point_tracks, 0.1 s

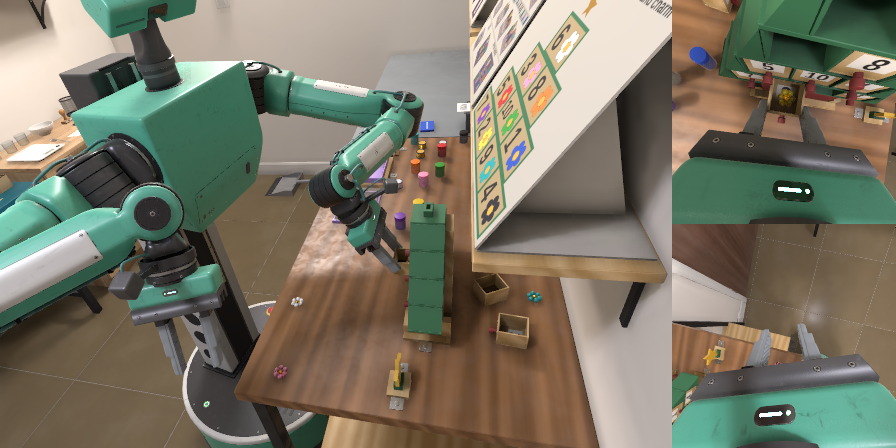R -187 183 561, 20 96 20, -98 21 -3, 40. L 125 70 872, 63 68 36, -23 61 -75, 47. Base. Camera 697, -14 -79 -59
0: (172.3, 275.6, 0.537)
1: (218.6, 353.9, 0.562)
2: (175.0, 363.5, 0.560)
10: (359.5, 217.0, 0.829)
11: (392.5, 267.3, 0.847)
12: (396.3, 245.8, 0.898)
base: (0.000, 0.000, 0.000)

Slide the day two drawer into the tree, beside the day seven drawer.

0: (172.2, 275.7, 0.537)
1: (218.6, 354.0, 0.561)
2: (175.0, 363.6, 0.560)
10: (362.7, 216.4, 0.826)
11: (394.9, 265.7, 0.849)
12: (398.2, 247.2, 0.892)
